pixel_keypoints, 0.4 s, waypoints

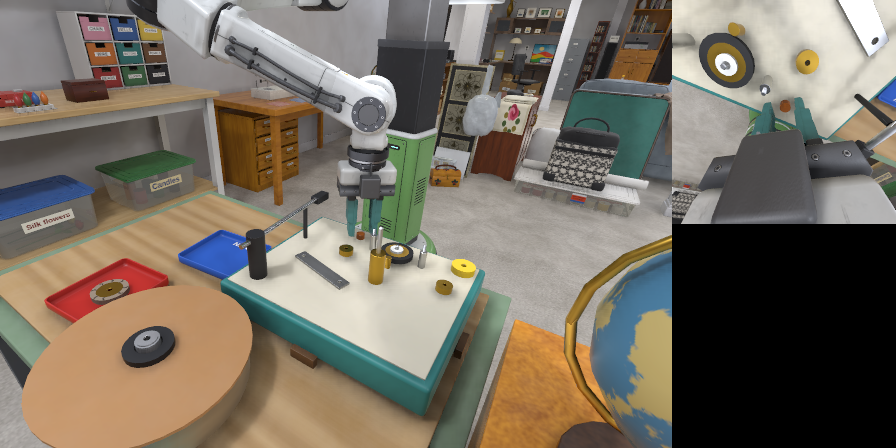R 48 6 657, -4 88 47, -99 2 -11, 30. Base. Camera 1208, 4 -88 -47

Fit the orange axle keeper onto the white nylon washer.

R530420508538510508512511508 B500500500
